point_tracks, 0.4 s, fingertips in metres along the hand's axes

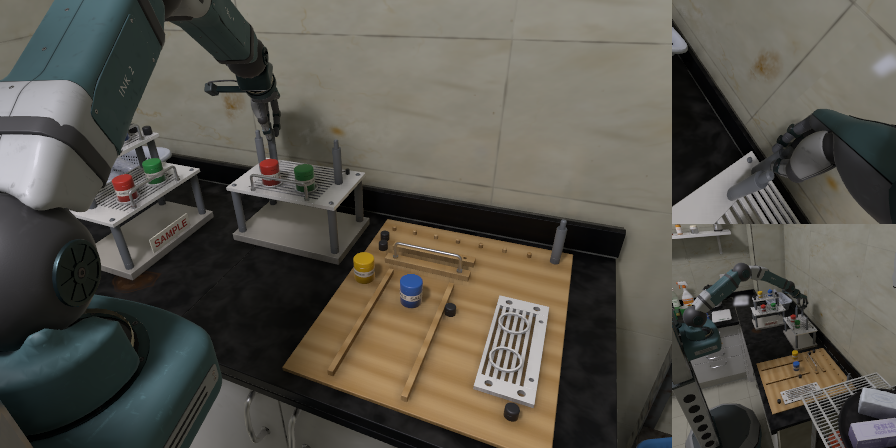R -149 -206 1072, 7 80 59, 13 -60 79, 7, tips 15 38 124, 25 61 126, 5 59 125. Base. Camera 601, -6 -84 -53
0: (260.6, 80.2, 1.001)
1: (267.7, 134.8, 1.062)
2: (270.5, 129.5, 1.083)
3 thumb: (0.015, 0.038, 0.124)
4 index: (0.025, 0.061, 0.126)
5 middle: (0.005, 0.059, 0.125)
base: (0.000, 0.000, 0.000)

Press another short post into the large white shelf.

0: (261.8, 88.6, 1.009)
1: (269.0, 141.8, 1.071)
2: (271.0, 137.9, 1.087)
3 thumb: (0.018, 0.064, 0.113)
4 index: (0.022, 0.046, 0.121)
5 middle: (0.005, 0.046, 0.119)
